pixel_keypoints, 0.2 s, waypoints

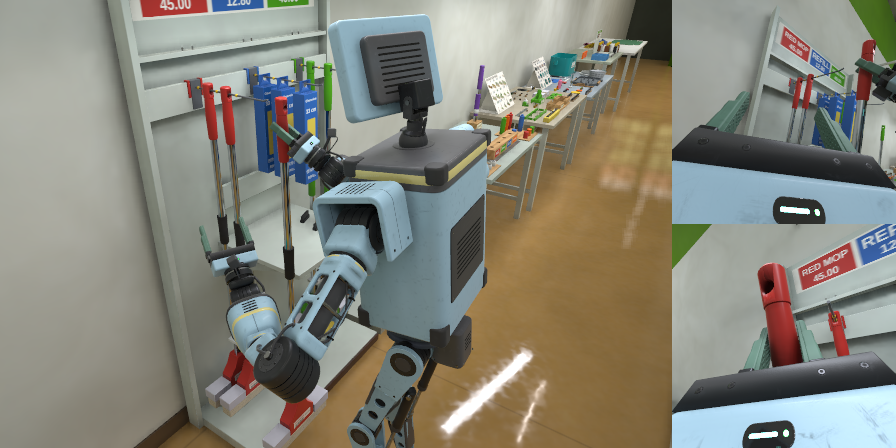R -165 -280 1367, -77 -64 -10, 26 -45 85, 34. L -293 7 1245, -37 -86 34, 89 -22 40, 92. Base. Camera 961, 0 -89 -46

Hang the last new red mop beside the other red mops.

R474388513439350516444344509 L400565500 B500500500
